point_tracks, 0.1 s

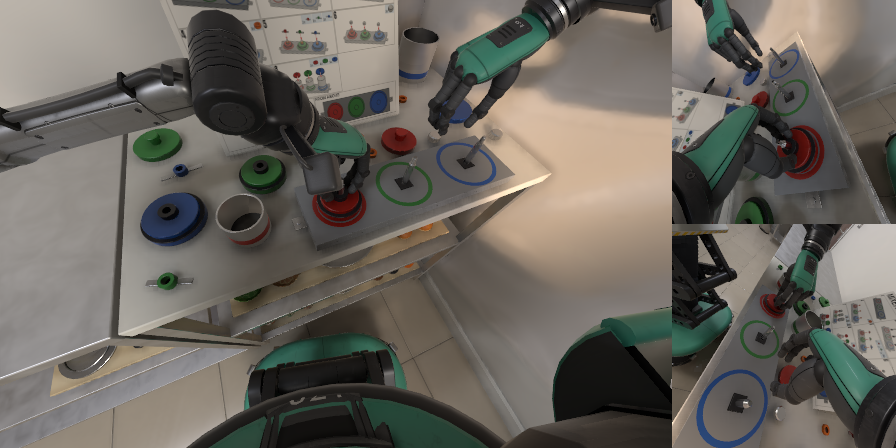R 205 -173 382, -4 49 87, -97 19 -15, 39, tips 15 20 124, 24 74 125, 7 74 125, -10 40 66, -21 39 60. L 7 -58 366, -2 48 88, -82 50 -29, 24, tips 16 -24 124, 24 -65 126, 6 -63 125, -10 -43 56, -22 -41 51. Base. Camera 350, 4 -49 -87
0: (504.7, 35.6, 0.277)
1: (470.8, 119.5, 0.386)
2: (439.9, 123.7, 0.377)
3: (0.015, 0.020, 0.124)
4: (0.024, 0.074, 0.125)
5: (0.007, 0.074, 0.125)
6: (-0.010, 0.040, 0.066)
7: (-0.021, 0.039, 0.060)
10: (343.6, 123.4, 0.261)
11: (328.2, 193.6, 0.359)
12: (350.2, 181.3, 0.372)
13: (0.016, -0.024, 0.124)
14: (0.024, -0.065, 0.126)
15: (0.006, -0.063, 0.125)
16: (-0.010, -0.043, 0.056)
17: (-0.022, -0.041, 0.051)
base: (0.000, 0.000, 0.000)

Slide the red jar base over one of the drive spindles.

0: (504.7, 35.6, 0.277)
1: (470.9, 119.5, 0.386)
2: (439.8, 123.6, 0.377)
10: (344.6, 105.6, 0.241)
11: (323.7, 187.2, 0.338)
12: (355.3, 170.1, 0.355)
13: (0.016, -0.017, 0.124)
14: (0.024, -0.074, 0.126)
15: (0.006, -0.073, 0.125)
16: (-0.010, -0.041, 0.060)
17: (-0.022, -0.041, 0.053)
